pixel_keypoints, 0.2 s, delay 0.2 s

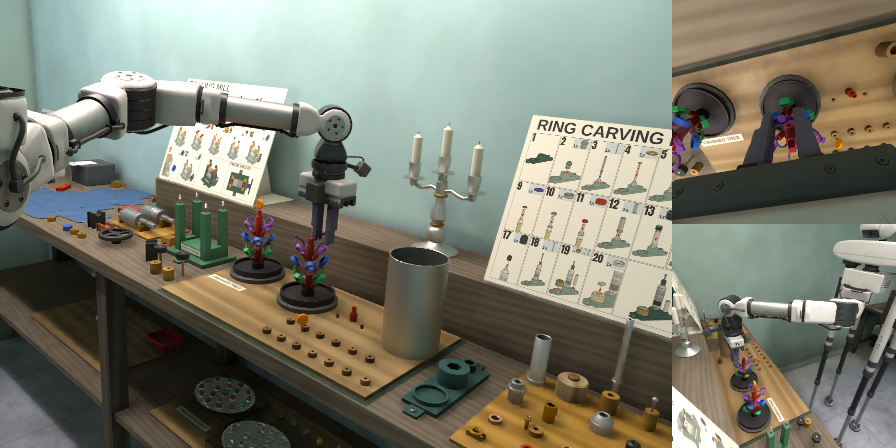R -25 24 1111, -9 95 29, 75 25 -61, 23. Camera 461, 7 -96 -27

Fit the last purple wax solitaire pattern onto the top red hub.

R489433497478516496491524500
